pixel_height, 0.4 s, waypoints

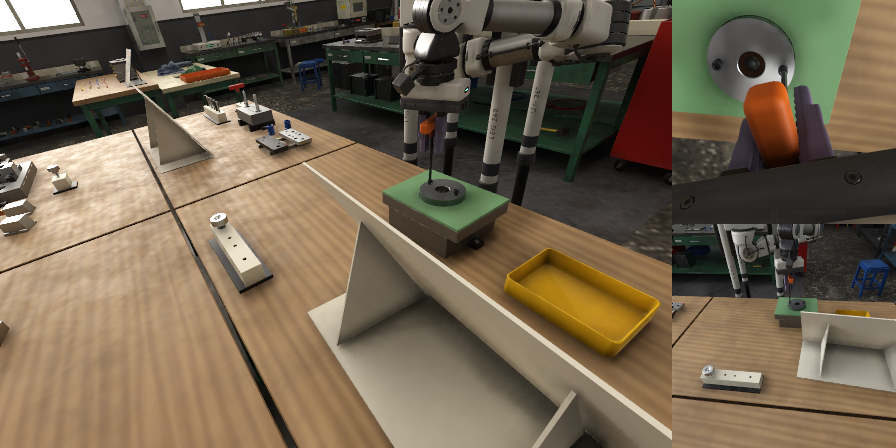R 160 252 611, 0 100 0, -80 0 60, 17. Base. Camera 429, -6 56 83, 99 11 0

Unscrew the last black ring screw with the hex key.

R430148171500521500483 B500500500
